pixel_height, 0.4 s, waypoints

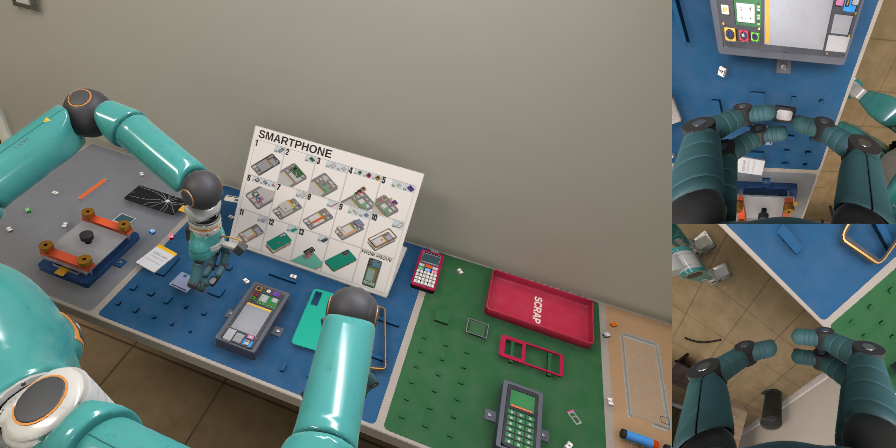R 74 772 447, 1 100 1, 91 -1 41, 14, tips 0 -16 130, 12 15 131, -12 15 130. L -190 787 713, -1 100 -1, -32 -1 -95, 9, tips 0 17 130, 12 -16 131, -12 -3 129. Base. Camera 881, 6 65 76, 100 -9 0

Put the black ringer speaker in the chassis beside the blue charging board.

R336399110501500500500t500500500i500500500m500500500 L229313082500489499491t500497498i500505498m500499500 B500500500
